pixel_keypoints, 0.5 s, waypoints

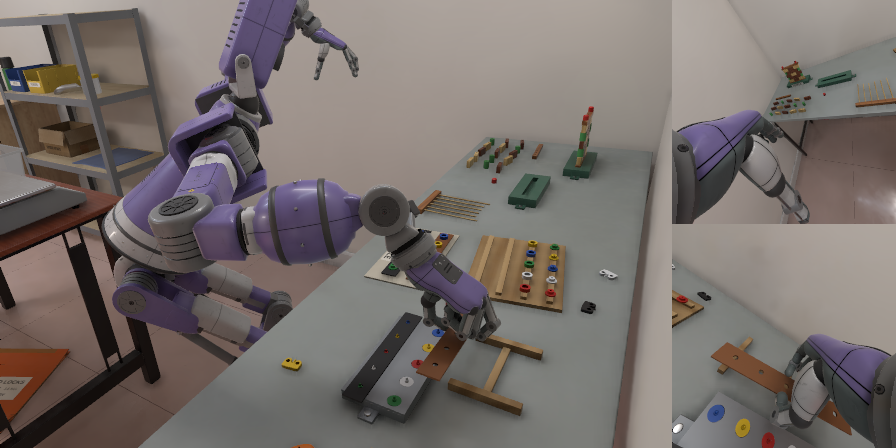R 179 164 719, 9 89 45, 85 17 -50, 16, tips 17 25 107, 17 67 109, 6 45 63, -10 42 56. L -1 -453 1489, 6 90 43, -99 11 -9, 96, tips 15 12 123, 21 -106 124, 4 -106 125, -13 -107 122. Camera 541, -6 -90 -43

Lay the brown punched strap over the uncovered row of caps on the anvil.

R582591530576685525589691536t500504498i501494498m500500500r500500500 L496213500
